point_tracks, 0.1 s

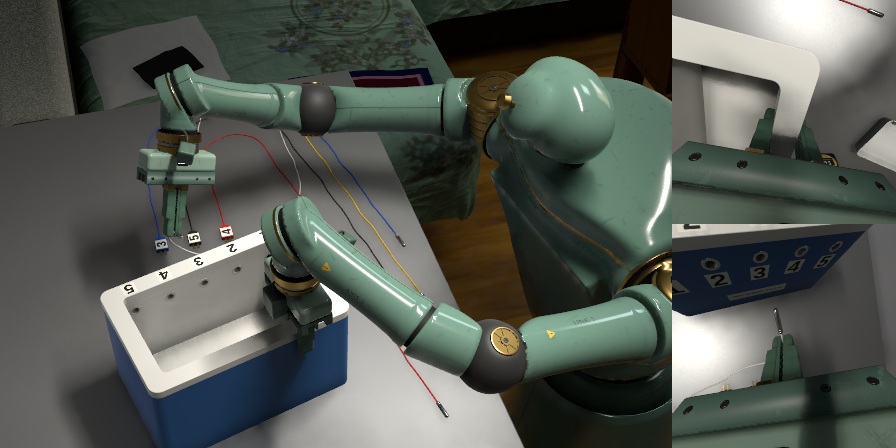R -255 6 1646, -10 97 20, -87 1 -50, 1. L -51 157 1480, 0 70 71, 48 62 -62, 25. Camera 1302, 0 -71 -71
0: (176.8, 151.0, 1.622)
1: (177.8, 227.1, 1.651)
2: (164.9, 227.3, 1.641)
10: (296.3, 278.0, 1.395)
11: (306.3, 346.3, 1.466)
12: (291.4, 324.2, 1.494)

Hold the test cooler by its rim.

0: (167.2, 163.1, 1.603)
1: (166.3, 239.2, 1.635)
2: (154.0, 239.4, 1.625)
10: (298.0, 281.5, 1.390)
11: (303.2, 343.9, 1.469)
12: (297.8, 333.5, 1.482)
